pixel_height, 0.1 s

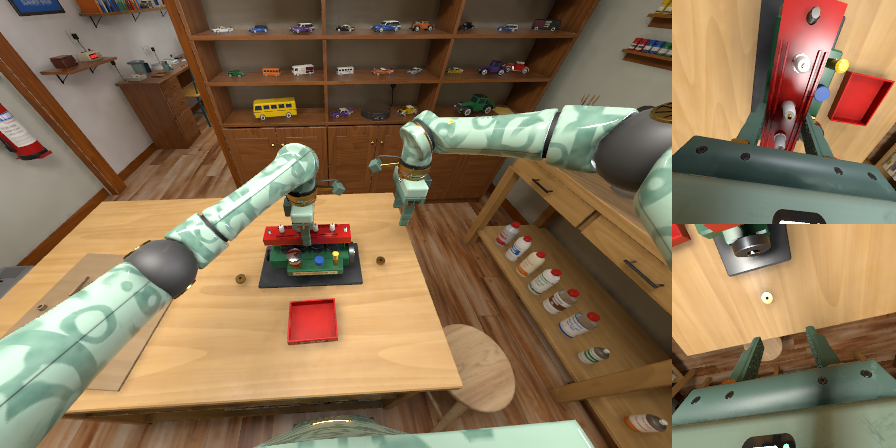R 173 409 440, 0 100 0, -4 0 100, 60. L -77 449 399, 0 100 0, 4 0 -100, 48. Base. Camera 592, 0 72 70, 100 0 0

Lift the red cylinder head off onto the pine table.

R400211183 L306232144501500500490 B500500500
